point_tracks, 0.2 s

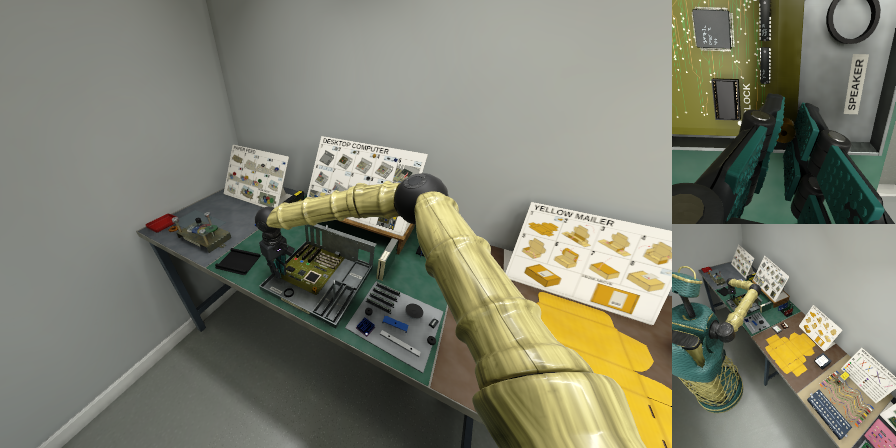R -219 175 941, 0 82 58, -70 41 -59, 13. Base. Head -10 35. Camera 728, 0 -82 -57
0: (272.7, 244.8, 0.872)
1: (280.9, 266.9, 0.950)
2: (273.7, 271.4, 0.931)
base: (0.000, 0.000, 0.000)
head: (-0.174, 0.612)

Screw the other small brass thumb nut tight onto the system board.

0: (273.1, 244.5, 0.872)
1: (280.0, 267.5, 0.946)
2: (275.3, 270.0, 0.936)
head: (-0.172, 0.611)
